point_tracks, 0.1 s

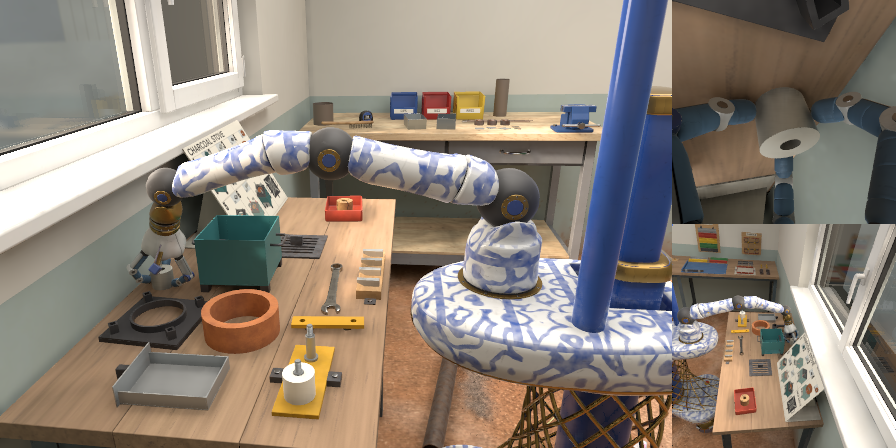R -387 118 1128, -24 75 61, -87 -45 21, 51, tips 0 -34 135, 29 17 135, -29 17 135. Base. Camera 523, -2 -93 -36
0: (163.4, 236.3, 1.055)
1: (174.6, 283.6, 1.121)
2: (149.1, 268.5, 1.136)
3: (0.000, -0.034, 0.135)
4: (0.029, 0.017, 0.135)
5: (-0.029, 0.017, 0.135)
base: (0.000, 0.000, 0.000)

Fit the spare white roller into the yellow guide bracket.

0: (163.1, 236.9, 1.056)
1: (173.3, 283.4, 1.122)
2: (149.8, 269.5, 1.136)
3: (0.000, -0.033, 0.134)
4: (0.025, 0.015, 0.133)
5: (-0.025, 0.015, 0.133)
